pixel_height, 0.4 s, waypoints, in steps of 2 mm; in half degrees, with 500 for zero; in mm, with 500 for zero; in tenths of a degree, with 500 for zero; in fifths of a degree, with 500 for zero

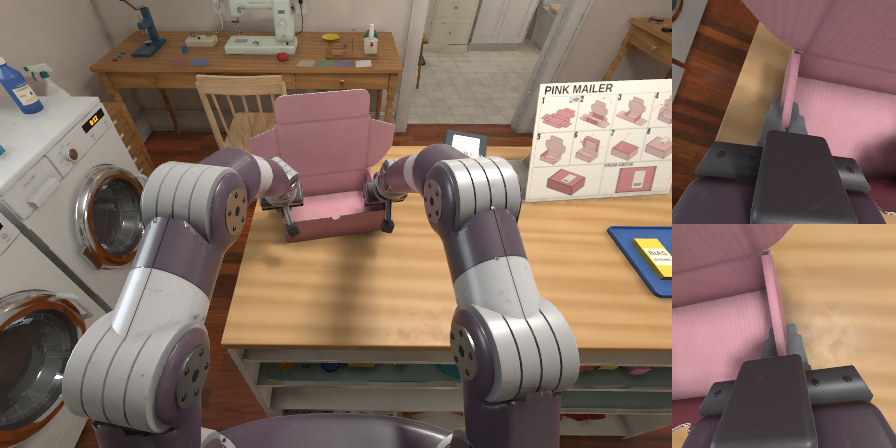R 105 594 633, -9 83 55, 98 -1 18, 13. L -134 583 605, -11 84 54, 98 1 18, 13. Base. Head 0 47. Camera 1484, 0 73 68, 100 0 0

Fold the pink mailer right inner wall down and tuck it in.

R382210444501521498487 L289204450501518500487 B500500500 E500500
